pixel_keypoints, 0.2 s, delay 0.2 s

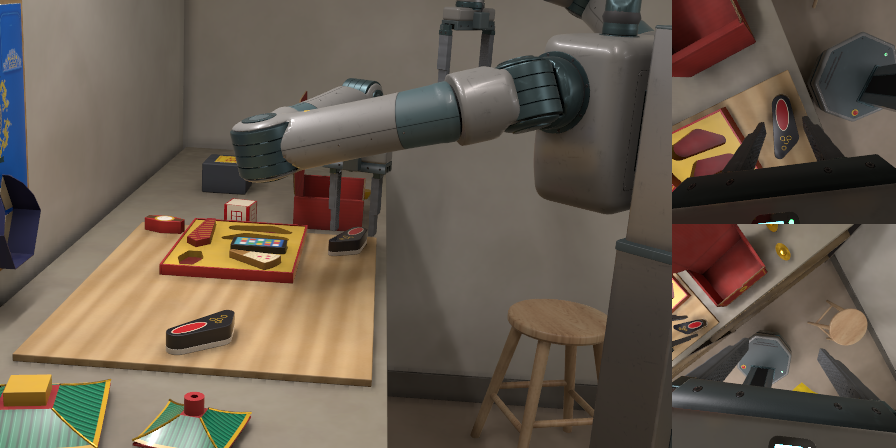R 286 -317 2048, -5 96 27, 73 -14 66, 128. L 35 6 1822, -5 96 27, 94 14 -30, 68. Base. Camera 545, 5 -96 -27

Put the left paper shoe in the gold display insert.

R630208500 L520426502537518502496508502 B500500500
